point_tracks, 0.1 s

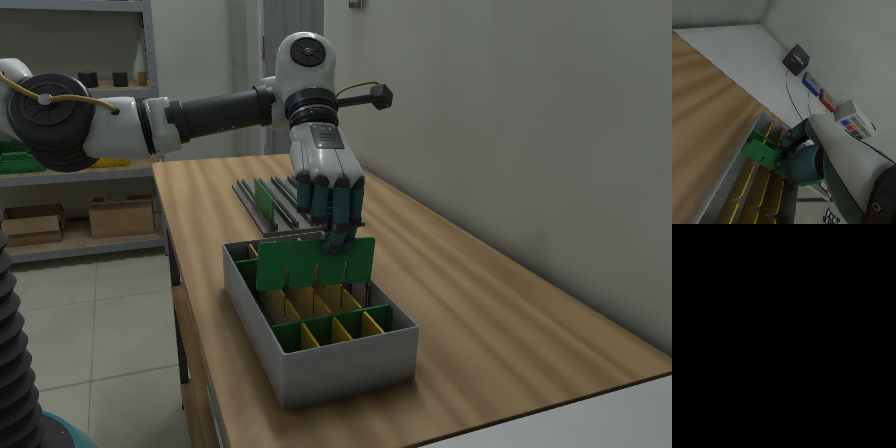R -2 20 643, -8 97 25, 36 26 -90, 0, tips 15 40 124, 24 53 125, 7 54 125, -10 43 56, -22 42 51. Base. Camera 375, 2 -93 -35
0: (340.9, 138.5, 0.614)
1: (330.1, 237.8, 0.652)
2: (336.1, 242.6, 0.635)
3: (0.015, 0.040, 0.124)
4: (0.024, 0.053, 0.125)
5: (0.007, 0.054, 0.125)
6: (-0.010, 0.043, 0.056)
7: (-0.022, 0.042, 0.051)
base: (0.000, 0.000, 0.000)

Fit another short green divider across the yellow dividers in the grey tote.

0: (342.4, 144.5, 0.617)
1: (331.4, 242.8, 0.656)
2: (337.4, 247.9, 0.638)
3: (0.018, 0.051, 0.120)
4: (0.022, 0.048, 0.123)
5: (0.006, 0.048, 0.122)
6: (-0.010, 0.044, 0.056)
7: (-0.021, 0.041, 0.051)
